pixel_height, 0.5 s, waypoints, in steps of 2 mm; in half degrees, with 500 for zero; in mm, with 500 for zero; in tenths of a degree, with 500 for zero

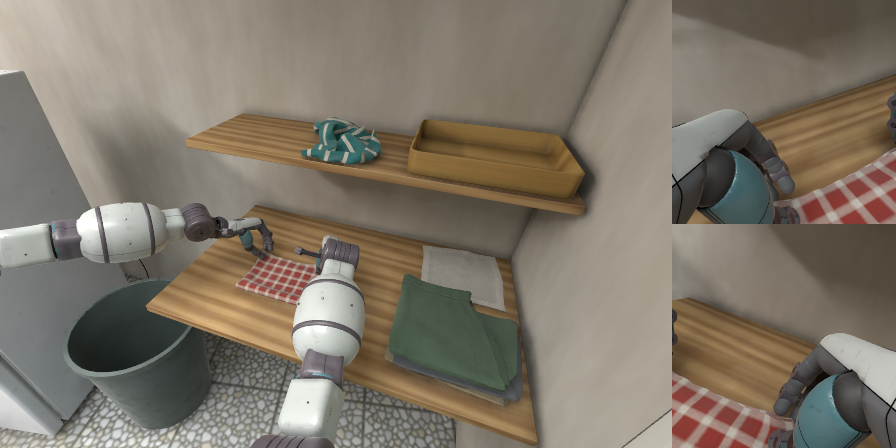R -32 687 753, -27 93 23, 24 -17 96, 15, tips 22 41 152, 30 78 154, 6 76 154. L -224 681 819, 39 92 1, -40 18 -90, 15, tips 21 -40 153, 30 -76 154, 5 -76 154. Base. Camera 1504, 1 57 82, 100 -2 0

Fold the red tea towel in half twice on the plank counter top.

R323259411508500497524t499486501i500509500m500512500 L267243414508500497524t500513500i500488500m500488500 B500500500
